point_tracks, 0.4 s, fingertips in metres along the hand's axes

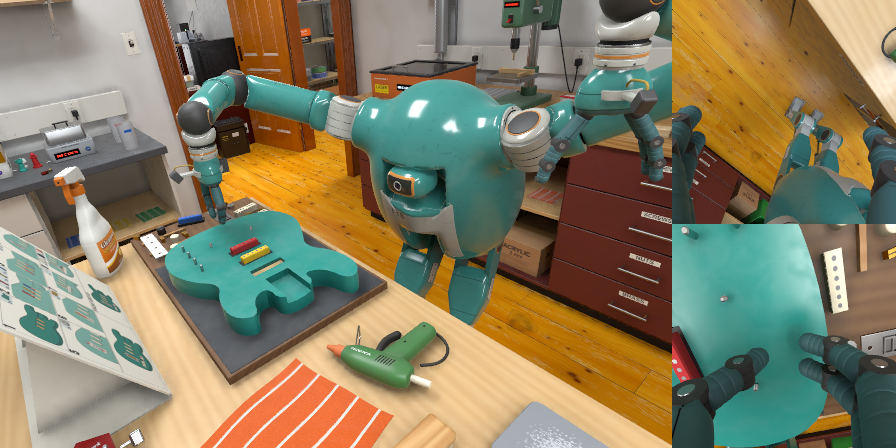R -283 -24 994, 8 86 50, -48 -41 78, 24, tips 0 -21 145, 12 20 147, -12 20 146. L 386 -78 608, 11 87 47, -99 3 16, 126, tips 0 75 145, 12 -74 147, -12 -74 147. Base. Camera 1397, -11 -87 -48
0: (206.7, 166.9, 0.935)
1: (220.7, 216.7, 0.977)
2: (216.0, 209.6, 1.012)
3 thumb: (0.000, -0.021, 0.145)
4 index: (0.012, 0.020, 0.147)
5 middle: (-0.012, 0.020, 0.146)
10: (613.4, 86.4, 0.551)
11: (543.3, 172.6, 0.620)
12: (651.0, 167.3, 0.596)
13 thumb: (0.000, 0.075, 0.145)
14 index: (0.012, -0.074, 0.147)
15 middle: (-0.012, -0.074, 0.147)
base: (0.000, 0.000, 0.000)

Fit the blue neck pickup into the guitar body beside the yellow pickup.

0: (185.8, 158.8, 1.006)
1: (199.4, 205.5, 1.049)
2: (197.8, 198.7, 1.085)
3 thumb: (0.000, -0.020, 0.146)
5 middle: (-0.012, 0.020, 0.147)
10: (613.2, 86.7, 0.551)
11: (543.3, 173.0, 0.620)
12: (650.9, 167.5, 0.596)
